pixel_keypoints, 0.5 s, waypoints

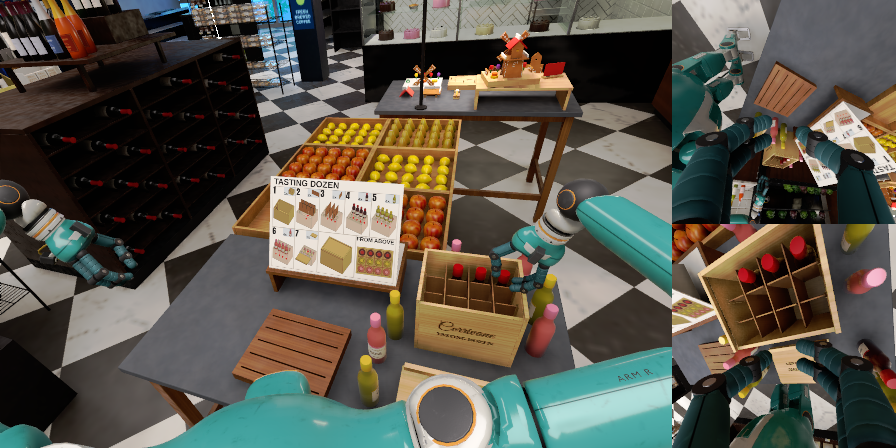R 370 115 743, -17 66 73, 82 50 -26, 26, tips 0 -22 145, 12 21 146, -12 21 147. L -447 98 729, 58 60 55, -12 -61 78, 26, tips 0 22 146, 12 -21 147, -12 -21 147. Base. Camera 902, -11 -78 -61

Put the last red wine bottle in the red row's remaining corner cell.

R701539505660578508676594509i500500500m500500500 L234519501295554504287581497t500500500i500500500m500500500 B500500500
